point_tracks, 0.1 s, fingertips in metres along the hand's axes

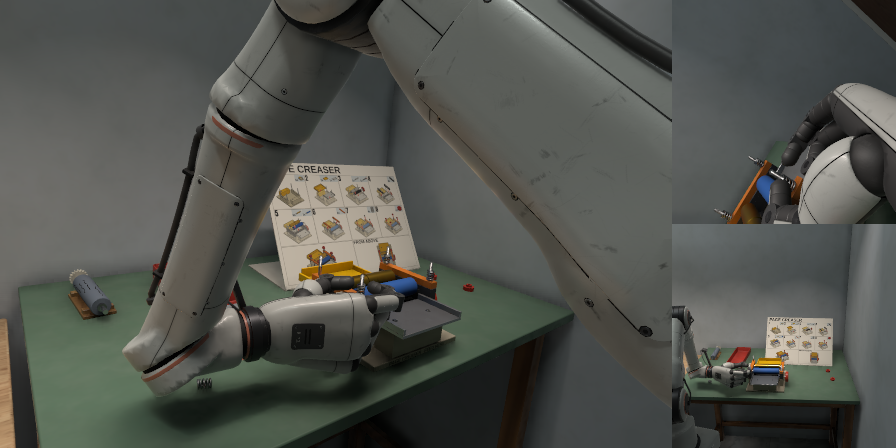R 41 94 648, 37 -16 92, 93 15 -34, 7, tips 24 46 155, 25 88 157, 9 61 105, -14 57 94, -31 55 85. Base. Camera 335, 8 -98 -20
0: (332.9, 311.2, 0.538)
1: (353.4, 282.2, 0.653)
2: (370.0, 285.7, 0.643)
3 thumb: (0.024, 0.046, 0.155)
4 index: (0.025, 0.088, 0.157)
5 middle: (0.009, 0.061, 0.105)
6 ring: (-0.014, 0.057, 0.094)
7 little: (-0.031, 0.055, 0.085)
base: (0.000, 0.000, 0.000)

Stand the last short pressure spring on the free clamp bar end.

0: (330.2, 306.2, 0.525)
1: (351.7, 277.1, 0.640)
2: (368.7, 280.6, 0.630)
3 thumb: (0.025, 0.046, 0.155)
4 index: (0.025, 0.087, 0.157)
5 middle: (0.009, 0.062, 0.105)
6 ring: (-0.014, 0.057, 0.093)
7 little: (-0.031, 0.056, 0.084)
